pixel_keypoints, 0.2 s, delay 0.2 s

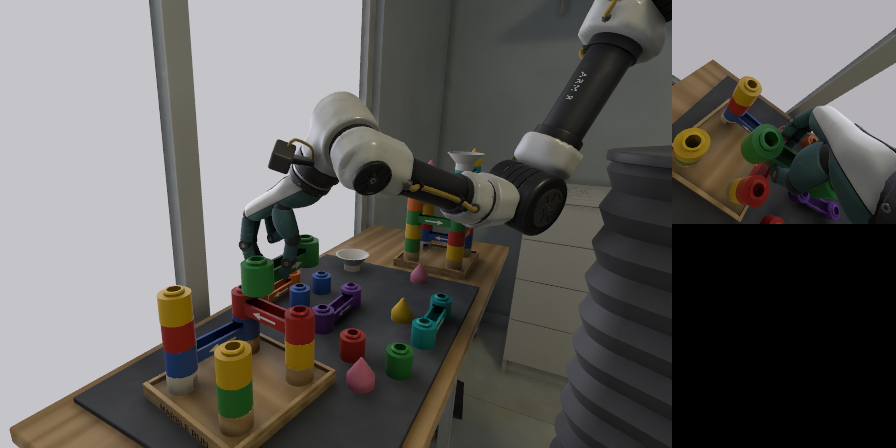R -92 62 561, -2 96 26, -87 -14 46, 26, tips 15 26 124, 24 67 125, 6 67 125, -10 43 56, -22 42 51. Base. Camera 410, 2 -96 -27

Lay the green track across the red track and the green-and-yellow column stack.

R424442449434575457419567452t502518495i499492498m500490496r500500500l500500500 B500500500
